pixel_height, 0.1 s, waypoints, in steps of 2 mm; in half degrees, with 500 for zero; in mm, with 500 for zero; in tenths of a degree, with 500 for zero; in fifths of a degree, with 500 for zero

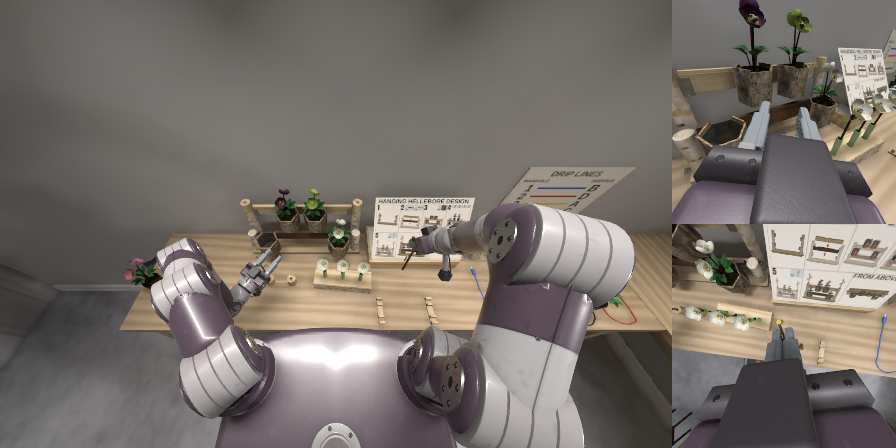R 257 604 390, -13 87 48, 96 0 27, 5. L -241 759 440, 54 -4 84, 84 16 -53, 40. Base. Head 0 52. Camera 1811, 0 79 62, 100 0 0

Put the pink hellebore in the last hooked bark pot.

R416244604500500500495 L250261530496473494500 B500499500 E501499
